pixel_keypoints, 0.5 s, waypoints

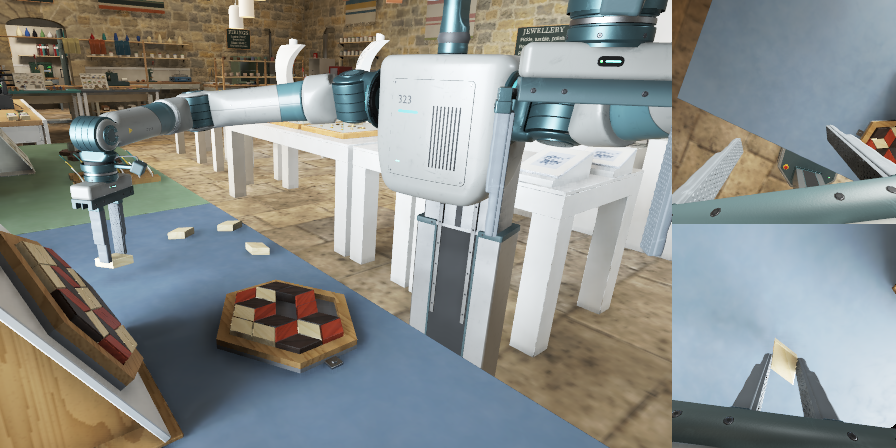R -491 63 983, -2 95 33, -22 31 -92, 38. L 223 6 427, -2 94 33, -95 -12 28, 128. Base. Camera 458, 2 -94 -33

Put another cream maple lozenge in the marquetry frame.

R354466427371545422347555440 L758315499 B500500500
